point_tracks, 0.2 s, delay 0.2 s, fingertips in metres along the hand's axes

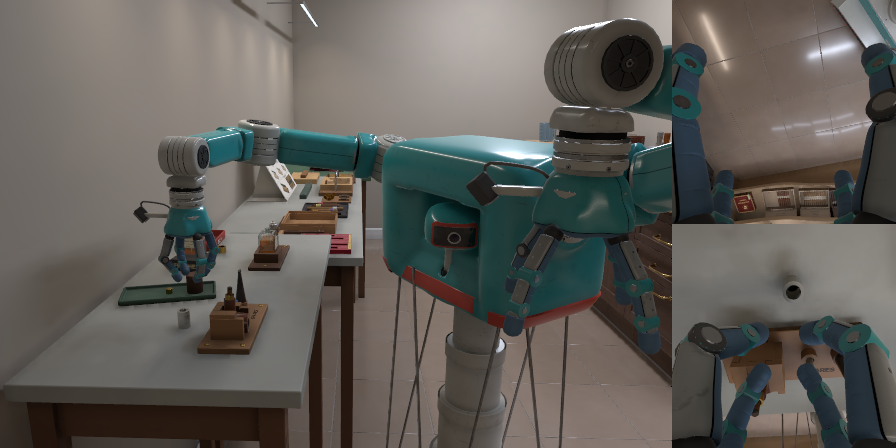R -265 89 993, -1 97 25, 78 -15 61, 34, tips 0 -24 123, 24 0 123, 0 24 123, -24 0 123. L 217 77 497, 0 97 24, -46 -22 86, 126, tips 0 73 123, 73 0 123, 0 -73 123, -73 0 123. Base. Camera 441, 0 -97 -24
0: (186.4, 207.7, 0.963)
1: (175.9, 274.7, 0.977)
2: (204.0, 268.7, 1.010)
3 thumb: (0.000, -0.024, 0.123)
4 index: (0.024, 0.000, 0.123)
5 middle: (0.000, 0.024, 0.123)
6 ring: (-0.024, 0.000, 0.123)
10: (586.3, 177.2, 0.468)
11: (512.2, 282.2, 0.560)
12: (648.1, 338.6, 0.435)
13 thumb: (0.000, 0.073, 0.123)
14 index: (0.073, 0.000, 0.123)
15 middle: (0.000, -0.073, 0.123)
16 ring: (-0.073, 0.000, 0.123)
base: (0.000, 0.000, 0.000)

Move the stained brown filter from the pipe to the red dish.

0: (220.1, 209.6, 0.929)
1: (208.7, 279.0, 0.943)
2: (236.8, 272.5, 0.976)
3 thumb: (0.000, -0.023, 0.123)
10: (586.5, 177.0, 0.468)
11: (512.3, 282.0, 0.560)
12: (648.2, 338.5, 0.435)
